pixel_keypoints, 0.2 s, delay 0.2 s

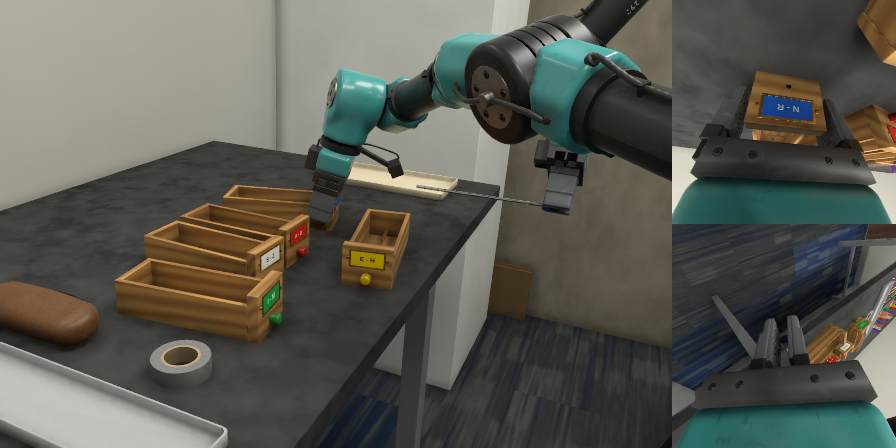R 334 -32 914, -29 93 -21, -33 -31 -89, 12. L -21 -34 1045, -27 89 38, -15 35 -92, 82. Camera 1163, 3 -93 -36

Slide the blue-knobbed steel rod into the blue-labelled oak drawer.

R733371510716474484716463496 L506373500485477524490463478
